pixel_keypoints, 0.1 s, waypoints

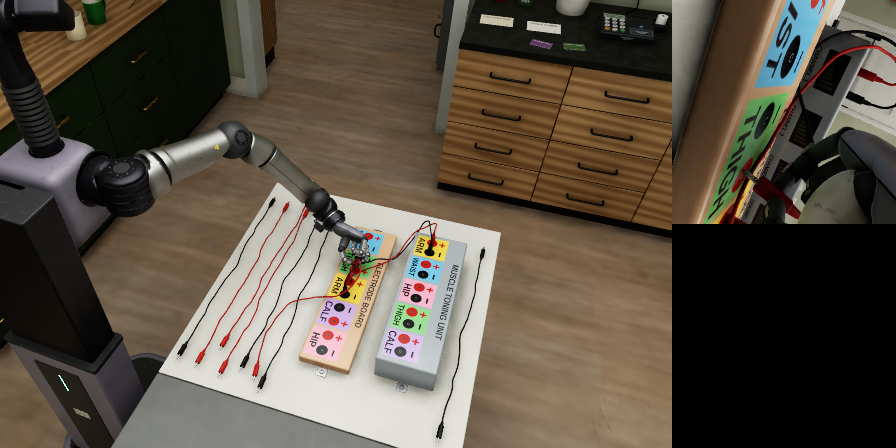R 52 108 1520, 3 97 -26, 100 -2 3, 1, tips 14 28 91, 16 47 93, 5 38 53, -9 37 47. Base. Camera 1185, 1 -72 -69

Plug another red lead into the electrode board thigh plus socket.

R517493502517559502522559502t504519488i504481486m500500500r500500500 B500500500
